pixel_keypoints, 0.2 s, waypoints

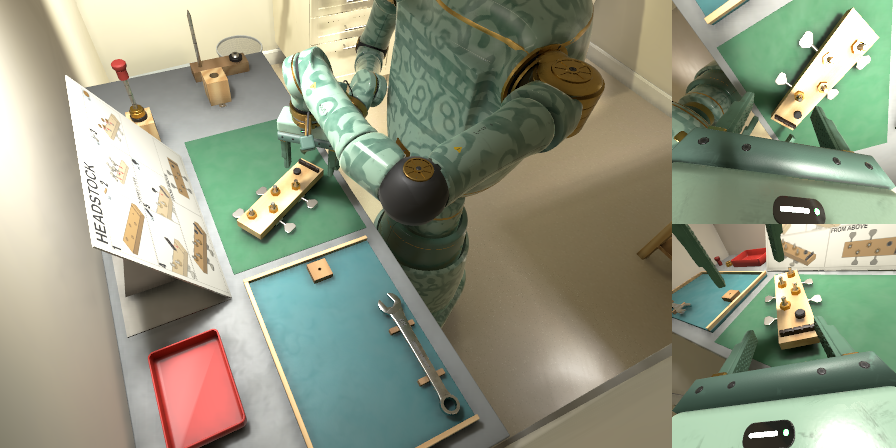R -35 -156 984, -53 81 -22, -83 -46 31, 80. L -55 -121 881, -5 61 79, -97 -20 10, 80. Base. Camera 751, 5 -61 -79

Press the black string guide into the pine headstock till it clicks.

R511338500502411500467384500 L472340500449404500496418500 B500500500
